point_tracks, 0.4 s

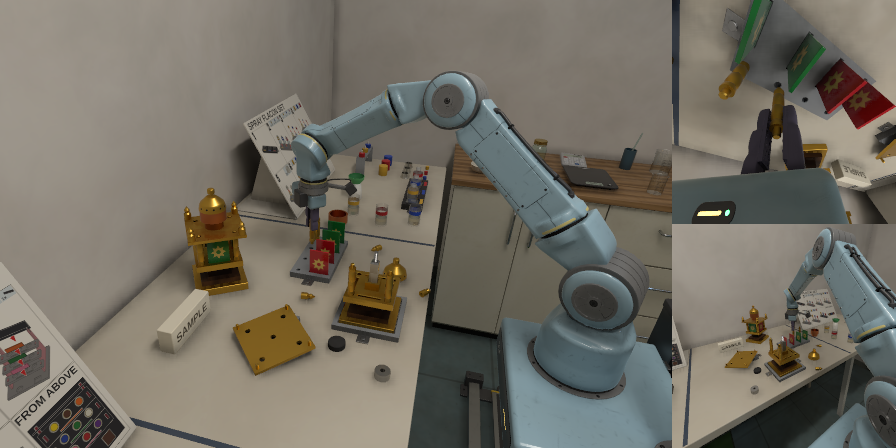R -55 1 1085, -3 88 47, 49 42 -76, 12. Base. Camera 590, 3 -89 -46
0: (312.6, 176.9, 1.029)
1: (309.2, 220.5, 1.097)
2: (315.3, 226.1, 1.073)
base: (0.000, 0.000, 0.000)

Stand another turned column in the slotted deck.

0: (328.8, 162.0, 0.965)
1: (325.4, 210.3, 1.029)
2: (329.6, 213.8, 1.014)
